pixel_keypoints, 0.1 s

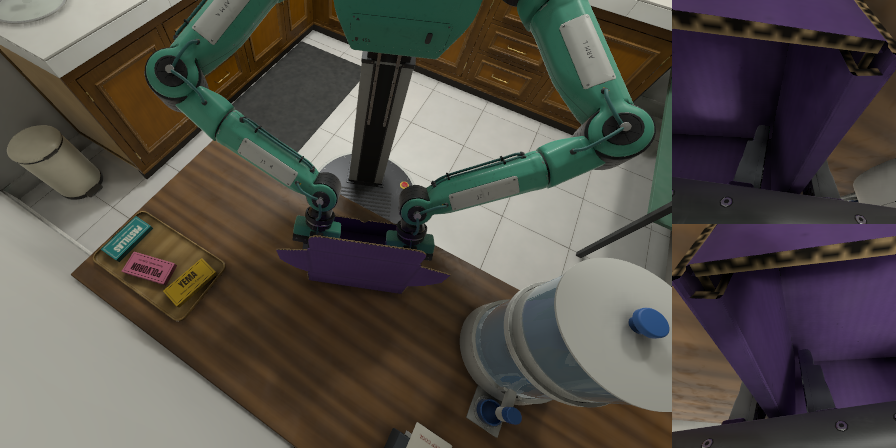R -64 97 819, -18 82 55, 98 17 6, 27. L 177 132 809, 0 84 55, 99 9 -14, 27. Base. Camera 806, 3 -46 -89

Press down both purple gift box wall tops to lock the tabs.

R482496499466550498484555498 L573516500576575498558572498 B500500500
